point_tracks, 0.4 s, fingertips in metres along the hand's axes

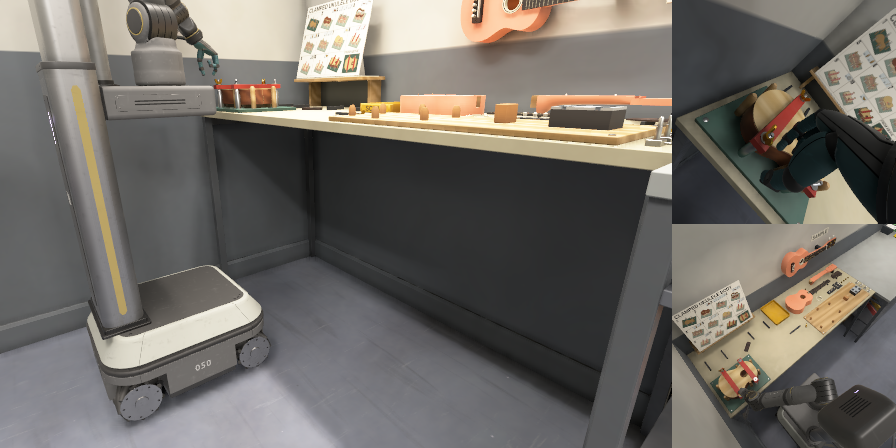R -475 -570 1484, 1 95 32, 71 -24 66, 20, tips 13 14 104, 15 55 104, 5 37 62. Base. Camera 877, -1 -95 -32
0: (205.2, 36.7, 1.446)
1: (204.1, 71.6, 1.471)
2: (213.9, 71.8, 1.498)
3 thumb: (0.013, 0.014, 0.104)
4 index: (0.015, 0.055, 0.104)
5 middle: (0.005, 0.037, 0.062)
base: (0.000, 0.000, 0.000)

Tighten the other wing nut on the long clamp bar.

0: (205.0, 34.1, 1.443)
1: (203.2, 69.1, 1.466)
2: (214.4, 69.4, 1.497)
3 thumb: (0.012, 0.013, 0.104)
4 index: (0.013, 0.065, 0.105)
